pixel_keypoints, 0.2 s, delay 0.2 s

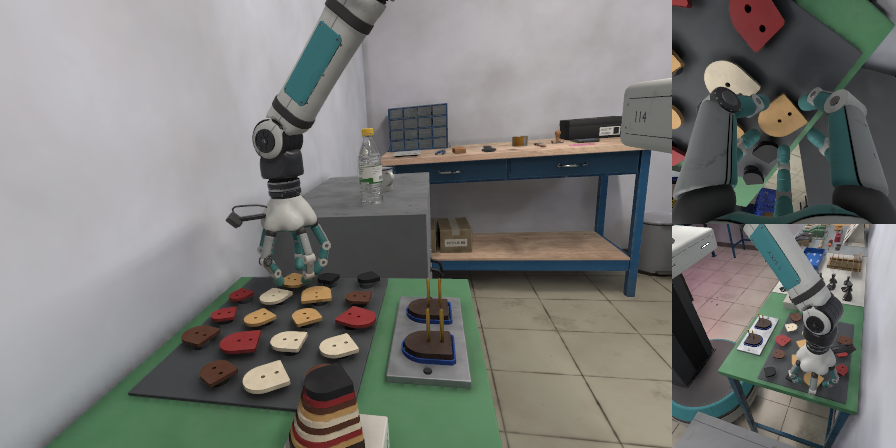R -79 91 758, 9 96 26, 63 -26 73, 65, tips 0 -41 146, 38 -12 147, 23 33 147, -24 33 147, -39 -12 146. Base. Camera 303, -9 -96 -26

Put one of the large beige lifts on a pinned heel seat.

R452488503446587509472568498t500507500i493502500m497496500r503496500l507501500
